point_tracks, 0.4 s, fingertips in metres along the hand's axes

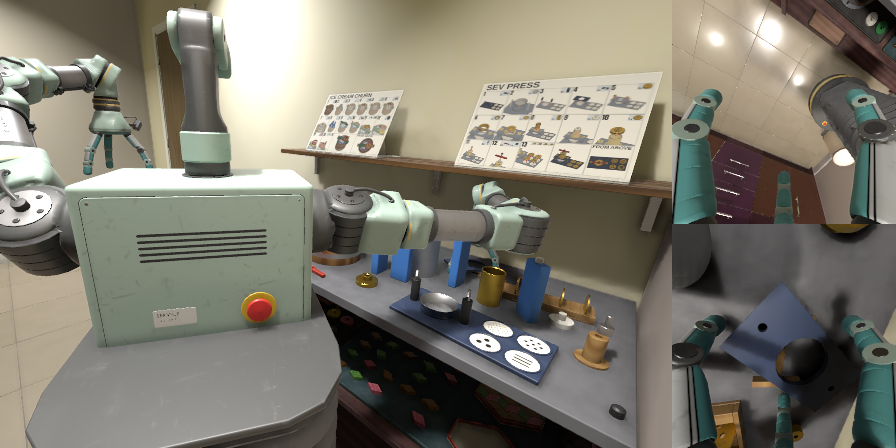R 431 130 994, -3 88 47, 91 -18 38, 139, tips 0 -78 146, 67 39 147, -67 39 147. L -619 -161 867, -4 96 28, 96 -4 28, 142, tips 0 82 147, 71 -41 147, -71 -41 147. Base. Camera 1213, 4 -96 -28
0: (477.1, 230.9, 0.938)
1: (449.1, 268.8, 0.964)
2: (485.7, 257.8, 1.024)
3 thumb: (0.000, -0.078, 0.146)
4 index: (0.067, 0.039, 0.147)
5 middle: (-0.067, 0.039, 0.147)
10: (108.6, 121.4, 0.833)
11: (148.1, 166.4, 0.890)
12: (81.5, 165.8, 0.844)
13 thumb: (0.000, 0.082, 0.147)
14 index: (0.071, -0.041, 0.147)
15 middle: (-0.071, -0.041, 0.147)
base: (0.000, 0.000, 0.000)

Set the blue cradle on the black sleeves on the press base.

0: (474.4, 229.5, 0.960)
1: (449.3, 268.2, 0.964)
2: (485.0, 260.9, 1.029)
10: (108.5, 121.3, 0.832)
11: (148.1, 166.3, 0.889)
12: (81.4, 165.7, 0.843)
